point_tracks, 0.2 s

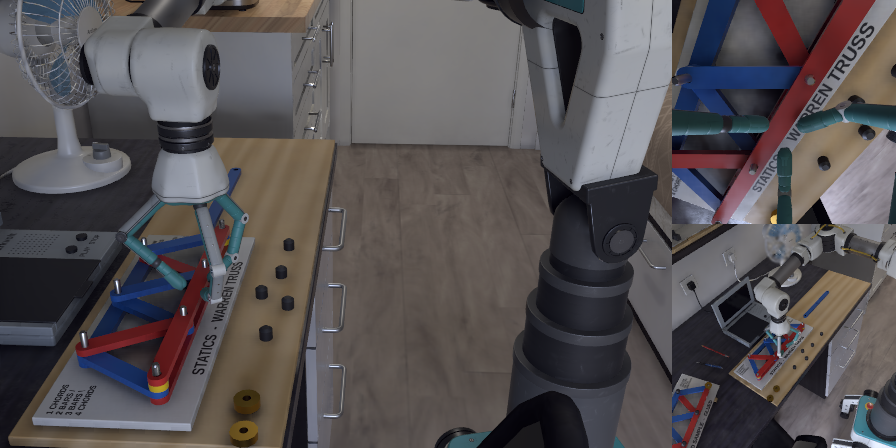R -163 98 883, 0 91 42, 100 2 -6, 31, tips 0 -23 167, 18 11 167, -19 12 167. Base. Camera 513, 0 -90 -44
0: (192.5, 213.0, 0.833)
1: (180.3, 302.5, 0.885)
2: (221.8, 303.6, 0.882)
3: (0.000, -0.023, 0.167)
4: (0.018, 0.011, 0.167)
5: (-0.019, 0.012, 0.167)
base: (0.000, 0.000, 0.000)

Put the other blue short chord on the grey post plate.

0: (193.1, 189.5, 0.842)
1: (180.9, 279.3, 0.894)
2: (222.2, 280.4, 0.891)
3: (0.000, -0.022, 0.168)
4: (0.019, 0.011, 0.167)
